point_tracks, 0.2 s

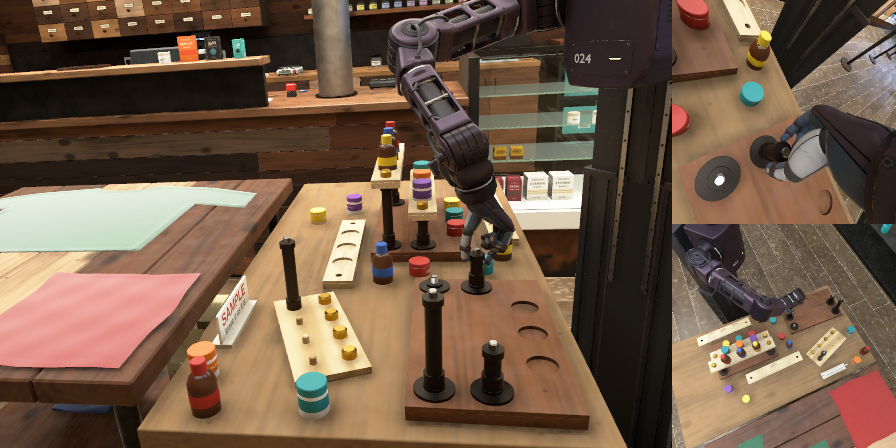R 243 57 947, -23 94 24, 92 13 38, 21, tips 12 16 105, 13 62 105, 5 36 62, -8 33 56, -18 33 50. Base. Camera 477, -7 -94 -34
0: (497.4, 189.0, 0.919)
1: (466.9, 254.8, 0.940)
2: (486.3, 257.2, 0.955)
3: (0.012, 0.016, 0.105)
4: (0.013, 0.062, 0.105)
5: (0.005, 0.036, 0.062)
6: (-0.008, 0.033, 0.056)
7: (-0.018, 0.033, 0.050)
base: (0.000, 0.000, 0.000)

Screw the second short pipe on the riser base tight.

0: (497.5, 189.2, 0.919)
1: (467.0, 255.0, 0.939)
2: (486.3, 257.4, 0.955)
4: (0.013, 0.063, 0.105)
7: (-0.018, 0.033, 0.049)
